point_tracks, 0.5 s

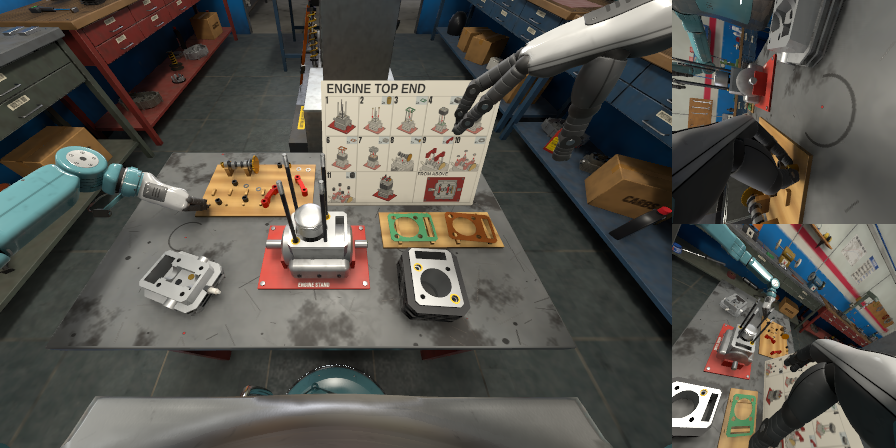R 218 -110 282, 0 57 82, -87 -41 29, 96, tips 15 -12 123, 21 106 124, 4 106 125. L -366 -52 610, 19 5 98, -94 -28 20, 0, tips 15 -35 124, 16 -56 126, 6 -44 68. Base. Head 0 55. Camera 494, 0 -57 -82
0: (601.4, 4.9, 0.183)
1: (561.9, 150.3, 0.265)
2: (461.1, 122.8, 0.298)
3: (0.015, -0.012, 0.123)
4: (0.021, 0.106, 0.124)
5: (0.004, 0.106, 0.125)
10: (158.0, 196.6, 0.492)
11: (197.4, 202.9, 0.612)
12: (203.6, 204.9, 0.608)
13: (0.015, -0.035, 0.124)
14: (0.016, -0.056, 0.126)
15: (0.006, -0.044, 0.068)
base: (0.000, 0.000, 0.000)
head: (0.001, 0.959)

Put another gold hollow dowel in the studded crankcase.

0: (601.6, 4.8, 0.183)
1: (561.9, 150.3, 0.265)
2: (461.1, 122.8, 0.298)
10: (154.5, 188.1, 0.444)
11: (198.1, 196.7, 0.564)
12: (204.6, 198.8, 0.560)
13: (0.016, -0.043, 0.122)
14: (0.017, -0.048, 0.123)
15: (0.006, -0.044, 0.064)
head: (-0.001, 0.960)
